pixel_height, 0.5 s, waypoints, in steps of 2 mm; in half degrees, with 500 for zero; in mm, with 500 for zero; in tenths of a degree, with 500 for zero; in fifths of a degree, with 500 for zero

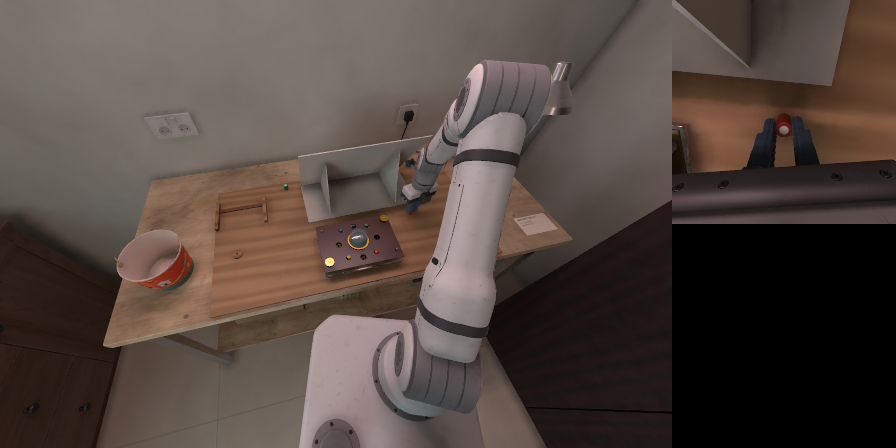R 278 690 568, 0 100 0, 91 0 42, 16. Base. Head 5 54. Camera 1543, 0 81 59, 100 0 0

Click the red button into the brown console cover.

R388226467500500500484 B500500500 E500500
